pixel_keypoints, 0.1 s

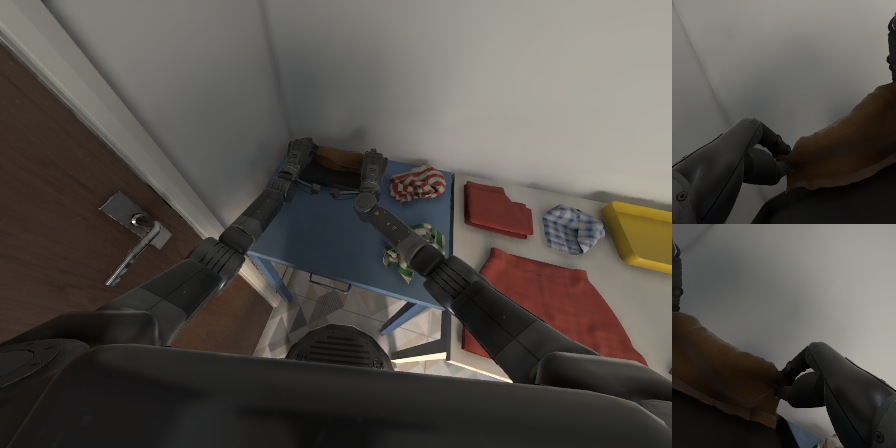R 115 -224 777, 14 -42 90, 13 -89 -44, 0, tips 14 39 126, 24 51 126, 7 52 127, -10 43 55, -22 42 50. L -81 -267 807, 30 -38 87, -13 89 43, 0, tips 15 -42 124, 24 -53 126, 7 -52 125, -10 -43 56, -22 -41 51. Base. Head 5 55. Camera 1372, 0 -54 -84

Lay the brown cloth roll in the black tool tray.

R532413502531407502533399502t503523492i496488496m498489494r500500500l501500501 L462393503t505464480i495520491m498517490r500500500l501501501 B500500500
